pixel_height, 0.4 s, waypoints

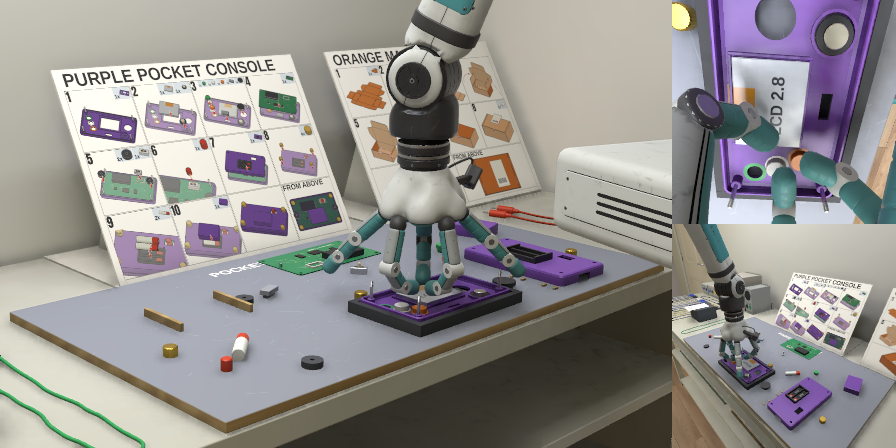R 110 383 1196, 4 100 3, -10 4 -99, 23, tips 0 -20 133, 113 -37 129, 11 16 133, -11 16 133, -113 -37 129. Base. Camera 424, 1 25 97, 100 -2 0

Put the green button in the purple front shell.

R430263041501559503501t500500500i500500500m500500500r500500500l500500500 B500500500
